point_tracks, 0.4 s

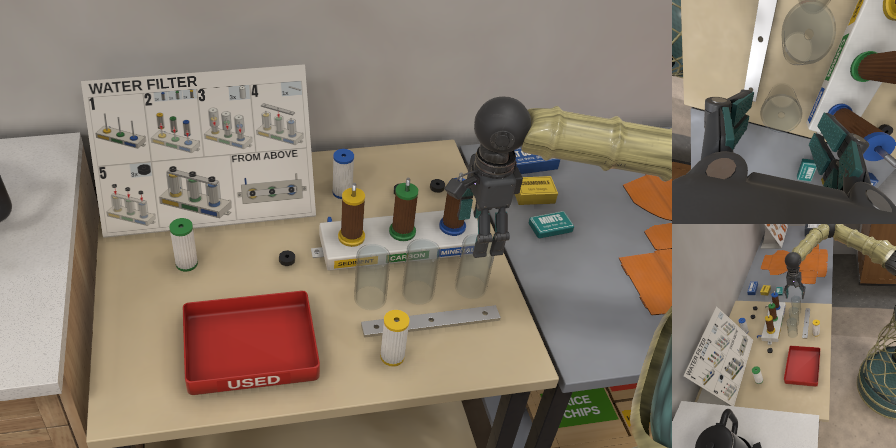R 252 12 1416, -3 72 69, -17 -69 71, 83. Camera 1132, 2 -72 -70
0: (490.2, 177.9, 1.332)
1: (488.3, 250.9, 1.379)
2: (470.7, 209.9, 1.452)

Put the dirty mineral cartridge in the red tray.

0: (485.3, 125.9, 1.328)
1: (482.6, 198.0, 1.380)
2: (467.8, 165.2, 1.442)
